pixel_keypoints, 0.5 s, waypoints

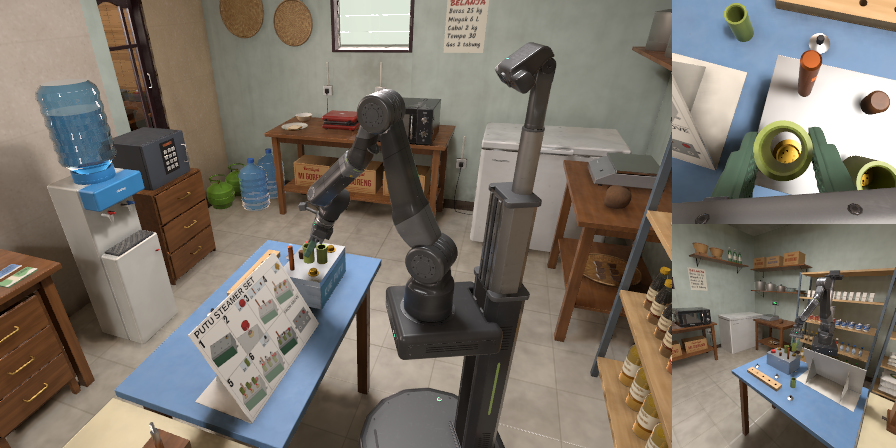R -98 92 1496, -44 78 44, 5 -47 88, 39. Base. Camera 998, -4 -88 -47

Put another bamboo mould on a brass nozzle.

R490508507474552511476541505 B500500500
